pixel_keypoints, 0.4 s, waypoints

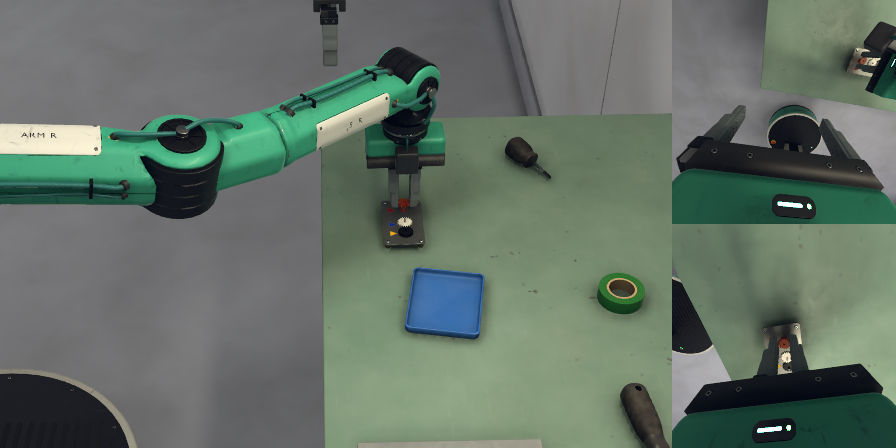R 101 -40 1664, 2 76 65, 100 -4 1, 16. L -9 -283 1692, 1 76 65, 2 65 -76, 110. Camera 1935, -1 -76 -65

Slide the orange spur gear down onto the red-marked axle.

R568364501560462501573461501 L492125500493254500492187500
